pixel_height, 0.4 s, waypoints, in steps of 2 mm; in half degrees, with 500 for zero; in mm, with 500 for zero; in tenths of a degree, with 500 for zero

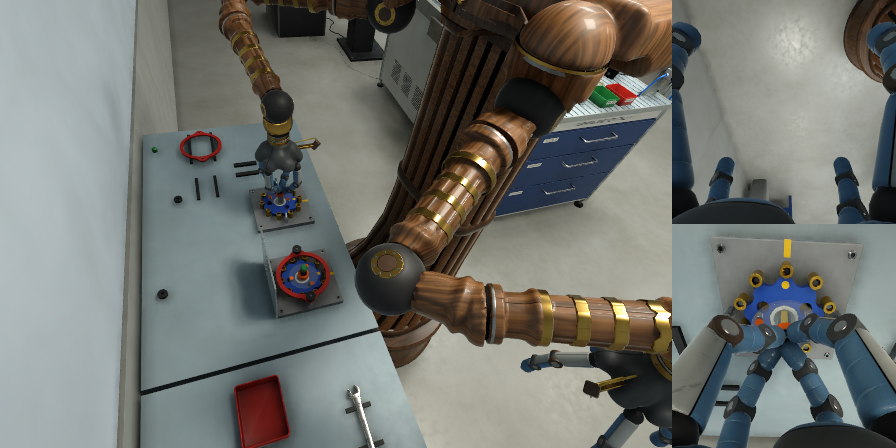R -97 818 818, 0 100 0, -42 0 -91, 0, tips 0 -12 174, 17 0 176, 0 8 171, -17 1 177. L 510 653 178, 0 100 0, -85 0 52, 195, tips 0 110 179, 110 0 179, 0 -110 179, -110 0 179. Base. Camera 1763, 7 77 64, 100 -9 0

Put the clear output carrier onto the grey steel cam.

R279186473500500500503t500499500i493500496m500504502r508499495 L590399555 B500500500
